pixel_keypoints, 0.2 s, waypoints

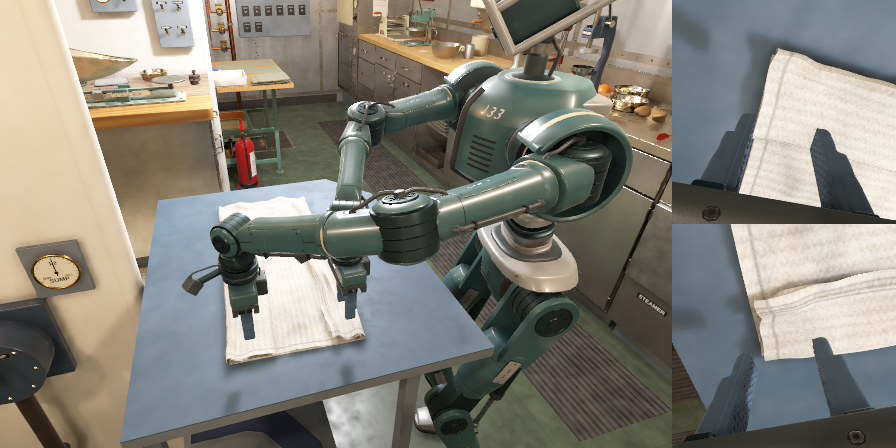R 21 167 852, 1 85 52, -28 -50 82, 44. L -173 195 804, 0 85 53, -29 -51 81, 44. Base. Camera 1490, 0 -85 -52

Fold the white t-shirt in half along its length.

R508551503513637503505606503 L404578504 B500500500
